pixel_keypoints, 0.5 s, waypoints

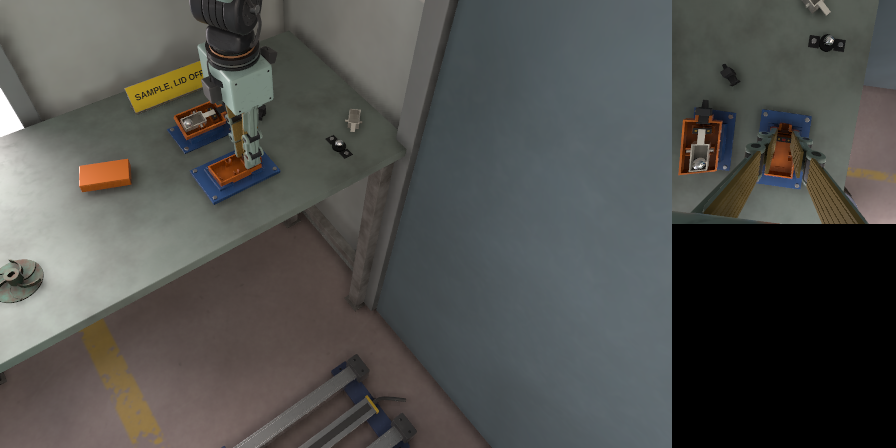R -185 -151 1069, -5 57 82, 59 68 -44, 27. Camera 835, 6 -58 -81

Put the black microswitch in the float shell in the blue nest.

R405326500406381499416400501
